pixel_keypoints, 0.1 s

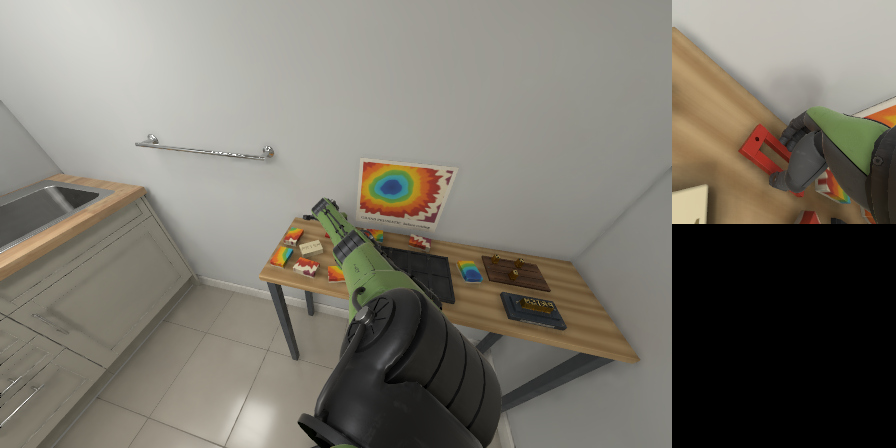R 16 42 971, 20 79 58, 31 -61 73, 43, tips 15 18 124, 24 76 125, 6 75 125, -10 40 59. Base. Head -60 40. Camera 675, 0 -76 -64

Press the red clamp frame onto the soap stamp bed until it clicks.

R497475491502512507504507475t504540486i498478495m500479493r500501498
